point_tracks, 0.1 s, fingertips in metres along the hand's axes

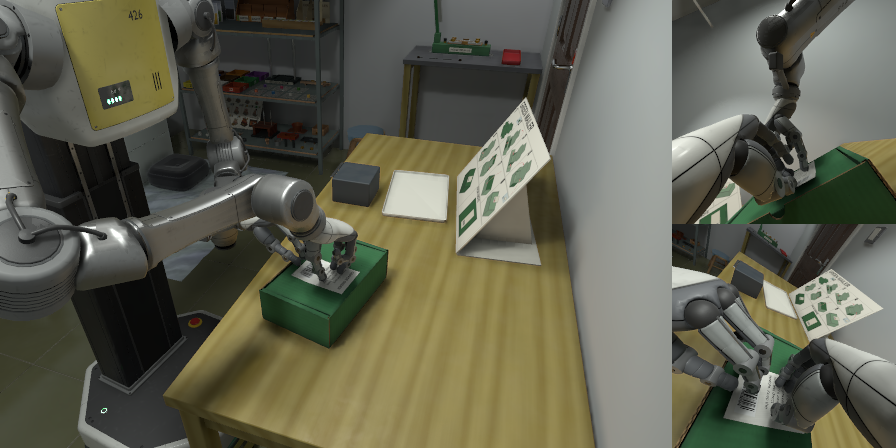R -12 90 891, 0 85 53, 72 -37 59, 22, tips 15 31 134, 25 69 135, 7 70 134, -11 44 68. L -73 63 909, 66 75 -5, -55 53 64, 16, tips 16 -34 134, 25 -67 136, 7 -66 135, -11 -44 71. Base. Camera 1403, 0 -84 -54
0: (328.2, 216.9, 0.827)
1: (321.0, 273.7, 0.878)
2: (336.7, 264.4, 0.903)
3 thumb: (0.015, 0.031, 0.134)
4 index: (0.025, 0.069, 0.135)
5 middle: (0.007, 0.070, 0.134)
6 ring: (-0.011, 0.044, 0.068)
10: (259.3, 209.7, 0.915)
11: (294.0, 258.6, 0.921)
12: (303.0, 249.8, 0.898)
13 thumb: (0.016, -0.034, 0.134)
14 index: (0.025, -0.067, 0.136)
15 middle: (0.007, -0.066, 0.135)
16 ring: (-0.011, -0.044, 0.071)
base: (0.000, 0.000, 0.000)

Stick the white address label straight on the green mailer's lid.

0: (328.3, 223.4, 0.832)
1: (320.6, 279.7, 0.883)
2: (337.1, 269.7, 0.909)
4 index: (0.025, 0.072, 0.136)
5 middle: (0.007, 0.072, 0.135)
10: (260.0, 210.0, 0.915)
11: (294.6, 259.0, 0.921)
12: (303.8, 250.1, 0.898)
15 middle: (0.007, -0.067, 0.135)
